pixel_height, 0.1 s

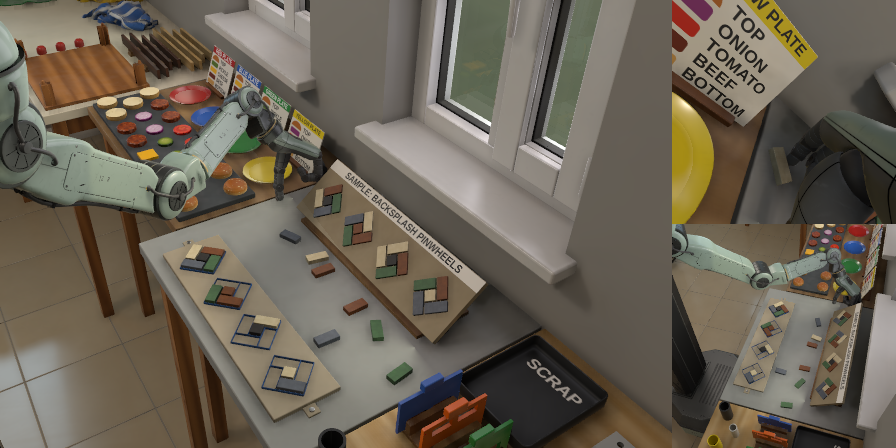R -68 908 1359, 9 97 -24, 95 -1 32, 69, tips 19 -4 149, 19 116 150, 8 53 89, -13 49 80. Base. Camera 930, 1 60 80, 100 -1 0

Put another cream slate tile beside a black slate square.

R303185033500500500499t500500500i500500500m500500499r500500499 B500500500
